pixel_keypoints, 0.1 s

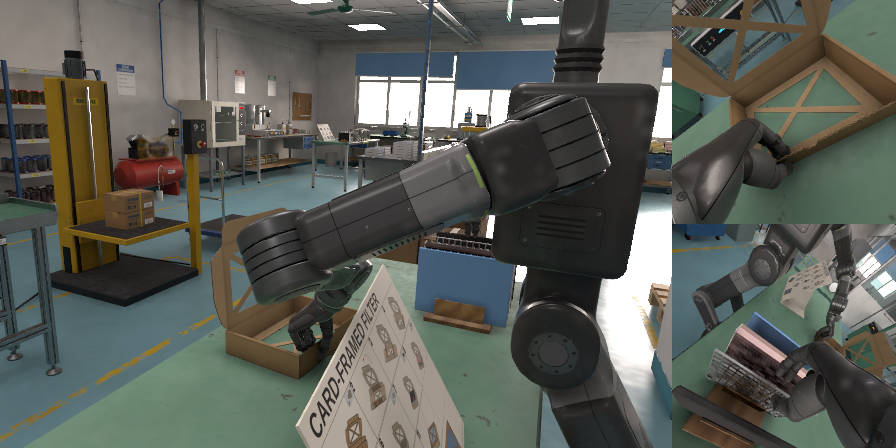R 362 17 1255, -3 97 23, -41 20 -89, 25, tips 15 27 124, 24 67 125, 6 67 125, -10 40 67, -22 39 59. L -36 265 965, 16 96 24, 89 -3 -46, 0, tips 14 -40 124, 22 -50 124, 7 -51 123, -10 -43 56, -22 -41 51. Base. Camera 502, 4 -97 -23

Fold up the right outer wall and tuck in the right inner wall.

R640440494636505492634510497t500500500i500500500m500500500r500500500l500500500 L471615494485696495476695495t507464481i498515492m498515491r500500500l501500500 B500500500
